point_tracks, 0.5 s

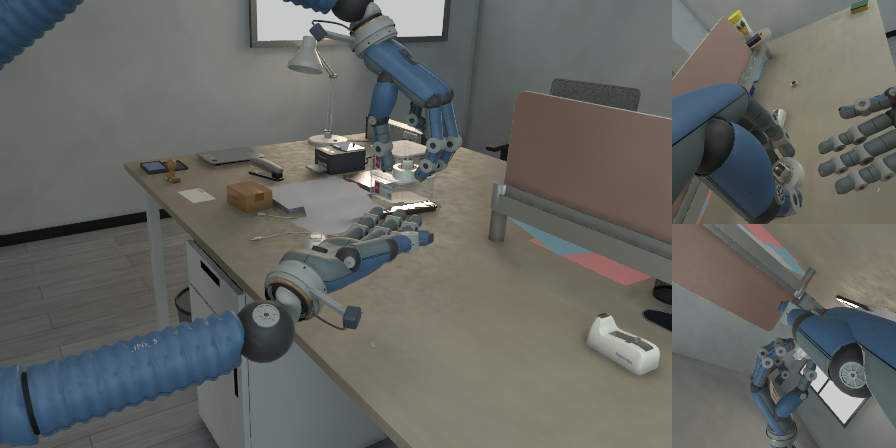R 69 -79 939, 30 -95 13, 42 25 87, 45, tips 92 165 119, 46 229 155, 8 245 162, -31 231 155. L 130 -113 1104, -4 92 38, -88 -21 42, 46, tips 26 -39 198, 42 -111 200, 11 -112 199, -19 -69 90. Camera 625, 2 -93 -37
0: (356.8, 245.2, 0.923)
1: (371.5, 165.4, 0.910)
2: (386.3, 179.0, 0.967)
3: (0.092, 0.165, 0.119)
4: (0.046, 0.229, 0.155)
5: (0.008, 0.245, 0.162)
6: (-0.031, 0.231, 0.155)
10: (411.2, 96.6, 1.059)
11: (389.1, 159.0, 1.118)
12: (422.4, 165.0, 1.090)
13: (0.026, -0.039, 0.198)
14: (0.042, -0.111, 0.200)
15: (0.011, -0.112, 0.199)
16: (-0.019, -0.069, 0.090)

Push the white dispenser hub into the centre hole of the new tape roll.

0: (356.8, 245.3, 0.923)
1: (371.9, 165.7, 0.911)
2: (386.6, 179.4, 0.968)
10: (381.3, 106.2, 0.961)
11: (361.2, 173.9, 1.019)
12: (388.2, 180.4, 0.996)
13: (0.027, -0.048, 0.196)
14: (0.042, -0.106, 0.199)
15: (0.010, -0.107, 0.198)
